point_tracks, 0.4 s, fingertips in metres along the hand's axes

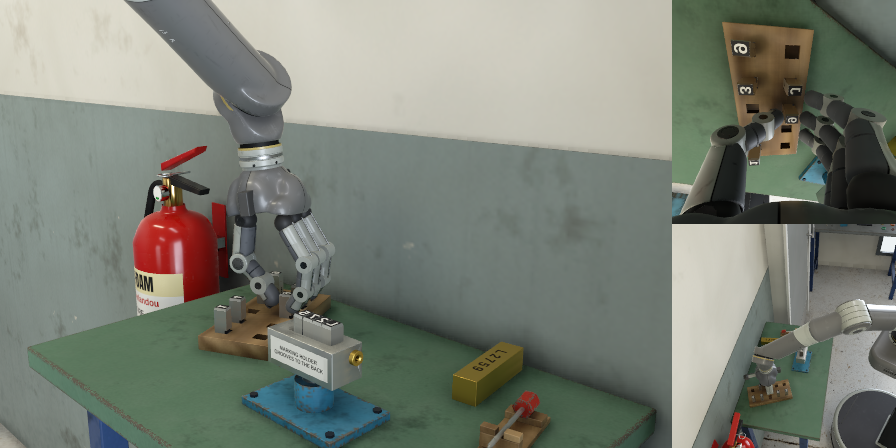R -79 94 985, 11 97 19, 92 -3 -38, 21, tips 0 -13 176, 30 34 178, 0 32 178, -30 34 178. Camera 377, 0 -97 -23
0: (266.8, 205.8, 0.962)
1: (264.9, 290.1, 0.993)
2: (291.5, 290.2, 0.977)
3 thumb: (0.000, -0.013, 0.176)
4 index: (0.030, 0.034, 0.178)
5 middle: (0.000, 0.032, 0.178)
6 ring: (-0.030, 0.034, 0.178)

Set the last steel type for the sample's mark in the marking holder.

0: (266.7, 205.7, 0.961)
1: (267.2, 289.9, 0.991)
2: (288.8, 290.1, 0.978)
3 thumb: (0.000, -0.009, 0.174)
4 index: (0.030, 0.035, 0.178)
5 middle: (0.000, 0.028, 0.178)
6 ring: (-0.030, 0.035, 0.178)
